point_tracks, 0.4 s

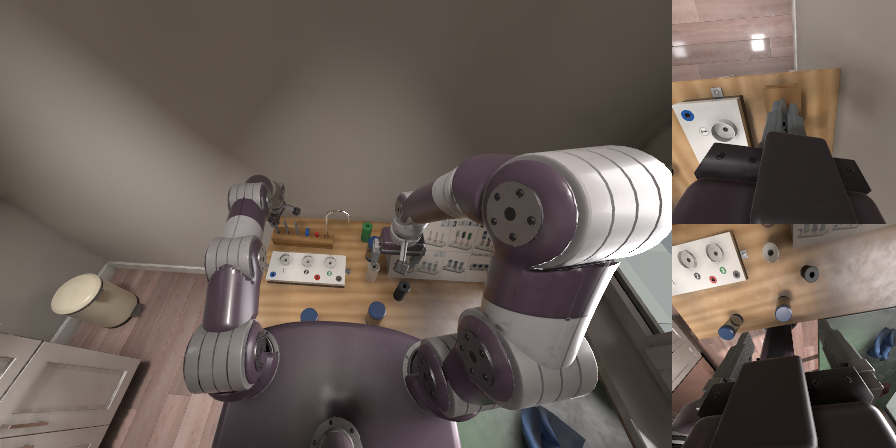R 156 100 641, 0 59 81, 100 5 -4, 94. L -262 -2 1012, -20 52 83, 33 -77 55, 10. Base. Camera 938, 0 -59 -81
0: (402.4, 235.4, 0.545)
1: (371.3, 258.3, 0.644)
2: (413.4, 260.8, 0.639)
10: (273.5, 206.5, 0.912)
11: (275.7, 219.9, 1.021)
12: (272.4, 225.3, 1.004)
base: (0.000, 0.000, 0.000)

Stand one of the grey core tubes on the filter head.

0: (402.4, 235.4, 0.545)
1: (371.3, 258.4, 0.643)
2: (413.4, 260.9, 0.639)
10: (270.5, 196.7, 0.860)
11: (272.2, 213.1, 0.964)
12: (270.1, 216.8, 0.953)
